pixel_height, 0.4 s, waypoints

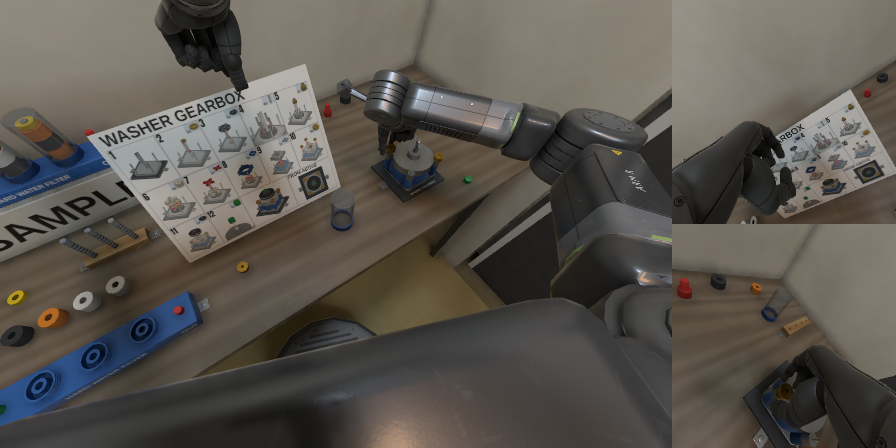R 137 473 504, 0 100 0, 57 0 82, 17, tips 15 25 124, 15 70 126, 6 43 74, -10 40 65, -21 39 59. L -150 222 363, 1 100 0, 60 0 -80, 6, tips 17 -32 106, 18 -62 108, 6 -44 75, -10 -40 66, -22 -39 59. Base. Head -12 59. Camera 566, 0 87 49, 100 0 0

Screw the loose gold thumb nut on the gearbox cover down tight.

R395149093500500500499t500500500i500500500m499500500r500500499l500500500 L231083343500500500499t500500500i500500500m500500500r500500500l501500500 B500500500 E500499
